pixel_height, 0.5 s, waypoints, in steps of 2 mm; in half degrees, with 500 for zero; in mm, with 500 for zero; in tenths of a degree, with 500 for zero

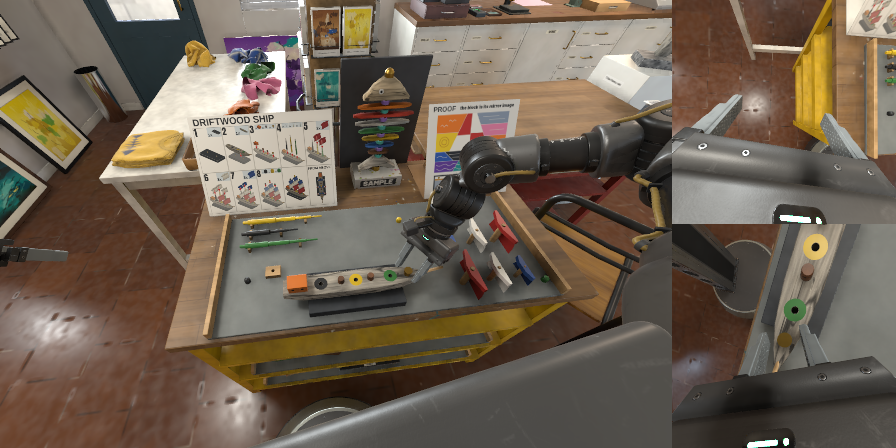R 174 554 325, -32 91 -25, -60 0 80, 42. L -613 446 297, 5 87 50, 100 0 -8, 110. Base. Camera 1450, 0 76 64, 100 0 0

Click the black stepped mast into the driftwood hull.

R403258465498502502489 L030253502 B500500500
